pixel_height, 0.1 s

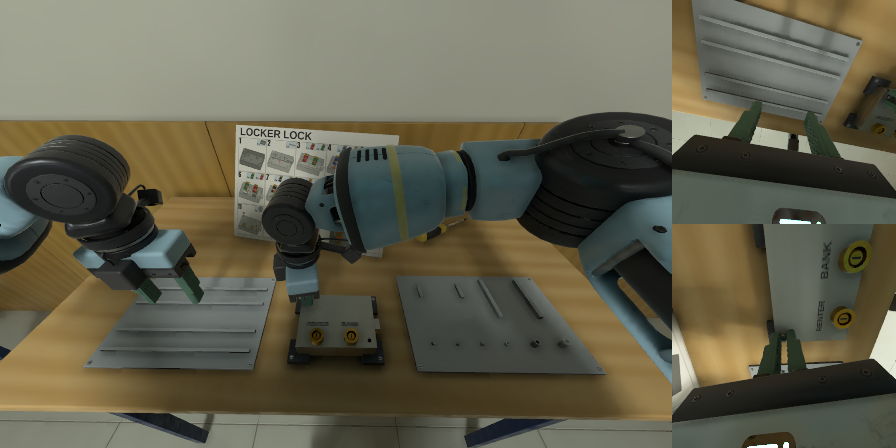R -57 391 246, 0 100 0, 16 0 -99, 10. L -261 319 203, 0 100 0, 100 0 0, 60. Base. Head 0 40. Camera 444, 0 64 77, 100 0 0

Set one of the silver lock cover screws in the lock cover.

R306295052500504500496 L173293126 B500500500
